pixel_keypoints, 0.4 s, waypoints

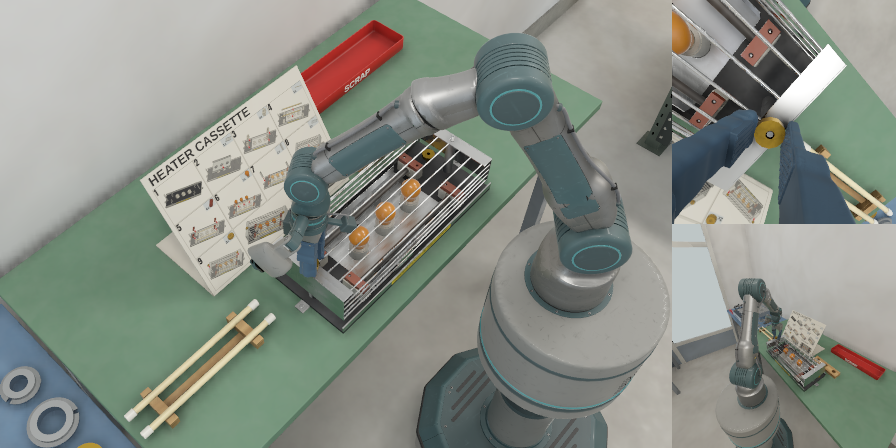R -52 86 1432, -3 67 74, -29 70 -65, 28. Base. Camera 1347, -2 -58 -82

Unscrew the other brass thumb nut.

R472503500473554498485571505 B500500500
